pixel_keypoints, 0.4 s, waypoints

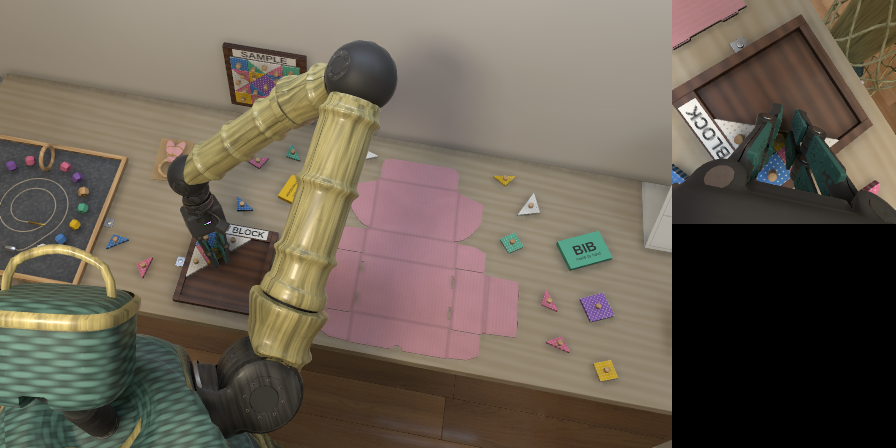R -271 68 1552, 14 73 67, -87 41 -26, 15. Base. Camera 2251, 3 -47 -88

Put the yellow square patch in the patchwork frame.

R360450439386507443368519442 B500500500
